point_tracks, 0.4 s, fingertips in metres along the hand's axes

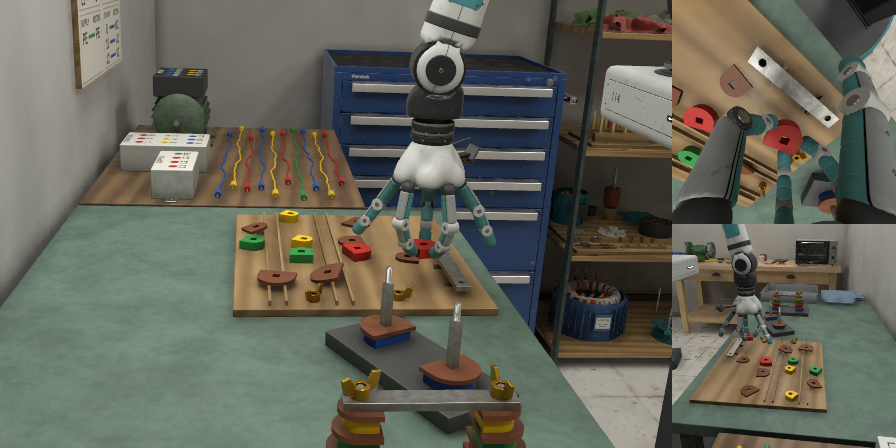R 128 27 1179, -4 95 30, -14 30 -94, 38, tips 0 -25 146, 94 -31 143, 17 23 146, -16 22 146, -99 -33 140. Base. Camera 451, 4 -95 -31
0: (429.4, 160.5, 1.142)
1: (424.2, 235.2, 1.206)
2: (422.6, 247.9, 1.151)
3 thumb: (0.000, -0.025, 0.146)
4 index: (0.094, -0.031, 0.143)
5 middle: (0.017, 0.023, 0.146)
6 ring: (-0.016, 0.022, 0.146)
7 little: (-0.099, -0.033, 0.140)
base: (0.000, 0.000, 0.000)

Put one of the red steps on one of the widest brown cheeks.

0: (429.9, 151.9, 1.137)
1: (425.0, 228.9, 1.193)
2: (423.0, 238.1, 1.153)
3 thumb: (0.000, -0.015, 0.142)
4 index: (0.090, -0.029, 0.145)
5 middle: (0.010, 0.015, 0.142)
6 ring: (-0.010, 0.016, 0.143)
7 little: (-0.101, -0.033, 0.140)
